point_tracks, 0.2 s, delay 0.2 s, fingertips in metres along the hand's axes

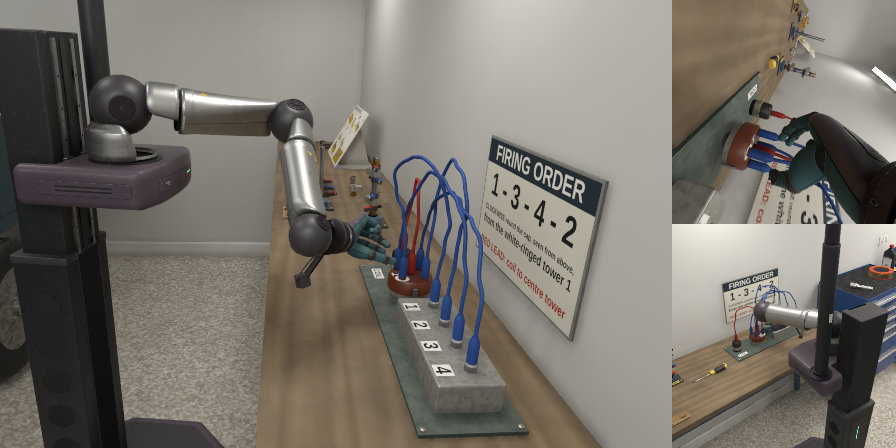R 106 63 1065, 87 36 34, -18 -40 90, 45, tips 15 17 125, 24 77 125, 6 77 125, -10 40 66, -21 39 60. Base. Camera 1329, 5 -95 -32
0: (336.1, 232.4, 1.024)
1: (389.7, 259.8, 1.035)
2: (381.2, 245.9, 1.094)
3 thumb: (0.015, 0.017, 0.125)
4 index: (0.024, 0.077, 0.125)
5 middle: (0.006, 0.077, 0.125)
6 ring: (-0.010, 0.040, 0.066)
7 little: (-0.021, 0.039, 0.060)
base: (0.000, 0.000, 0.000)

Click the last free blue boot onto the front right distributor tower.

0: (291.8, 209.0, 0.992)
1: (348.0, 238.6, 0.999)
2: (340.6, 223.4, 1.067)
3 thumb: (0.015, 0.011, 0.124)
4 index: (0.024, 0.082, 0.125)
5 middle: (0.006, 0.082, 0.125)
